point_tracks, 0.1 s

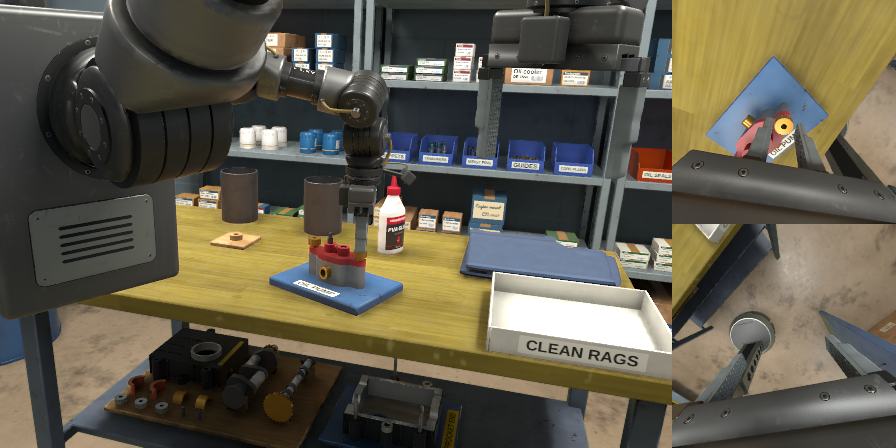R 189 -63 504, -3 96 28, 71 22 -67, 110. L 49 37 1099, -3 96 28, -12 27 -95, 30. Camera 1422, 3 -96 -28
0: (564.8, 10.0, 0.470)
1: (481.7, 143.9, 0.548)
2: (621.9, 163.4, 0.460)
10: (362.6, 181.8, 1.066)
11: (359.3, 246.1, 1.075)
12: (361.2, 238.2, 1.123)

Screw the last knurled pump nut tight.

0: (564.7, 10.4, 0.470)
1: (481.6, 144.2, 0.548)
2: (621.7, 163.7, 0.460)
10: (362.6, 182.2, 1.066)
11: (366.1, 246.3, 1.077)
12: (354.4, 238.7, 1.121)
